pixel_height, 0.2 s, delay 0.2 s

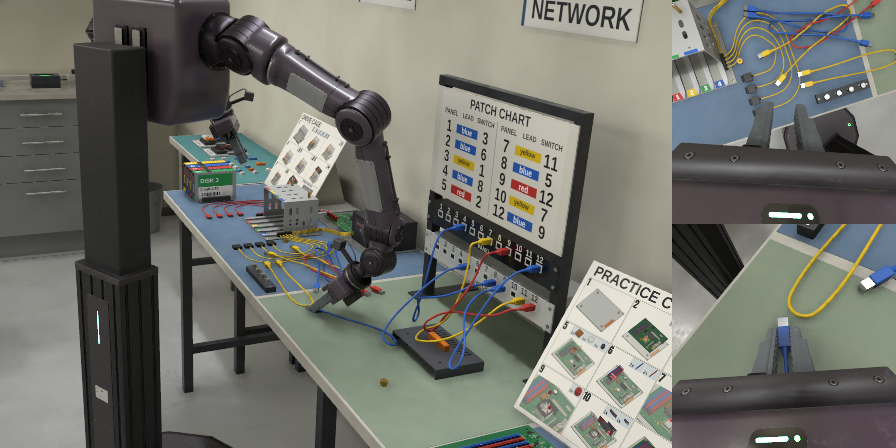R -9 788 1752, -64 70 30, 47 5 88, 13. L -231 519 2105, 43 90 2, 4 1 -100, 23. Base. Camera 805, 1 31 95, 100 -4 0

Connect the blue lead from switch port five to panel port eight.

R324286070500506500487 L241156286 B500500500
